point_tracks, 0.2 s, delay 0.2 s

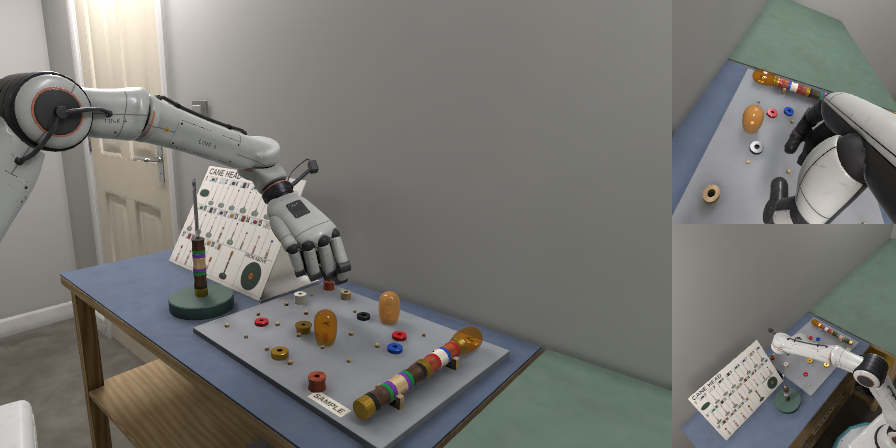R -16 116 965, 21 90 37, 55 20 -81, 22, tips 24 36 155, 24 97 157, 9 62 105, -14 57 94, -30 55 84. Base. Camera 429, 0 -97 -24
0: (313.9, 226.8, 0.921)
1: (322.0, 276.2, 0.982)
2: (333.0, 282.5, 0.948)
3: (0.024, 0.036, 0.155)
4: (0.024, 0.097, 0.157)
5: (0.009, 0.062, 0.105)
6: (-0.014, 0.057, 0.094)
7: (-0.030, 0.055, 0.084)
base: (0.000, 0.000, 0.000)

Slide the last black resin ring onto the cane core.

0: (336.0, 234.0, 0.927)
1: (349.0, 284.7, 0.978)
2: (352.4, 292.4, 0.937)
3: (0.023, 0.036, 0.155)
